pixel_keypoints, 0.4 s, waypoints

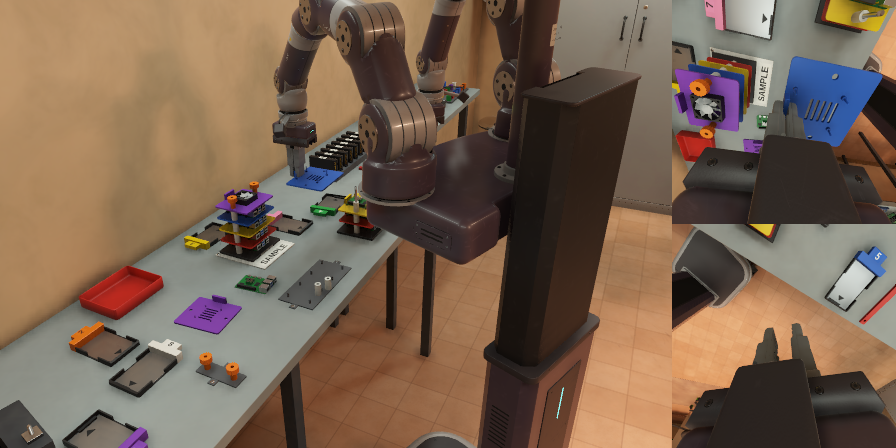R 248 -212 1519, 4 88 47, -21 -45 87, 21. L -96 -131 1383, 3 88 47, 89 19 -42, 5. Base. Camera 1604, -4 -88 -47

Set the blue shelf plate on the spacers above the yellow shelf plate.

R592317500 L457349500464420501457418499 B510391498
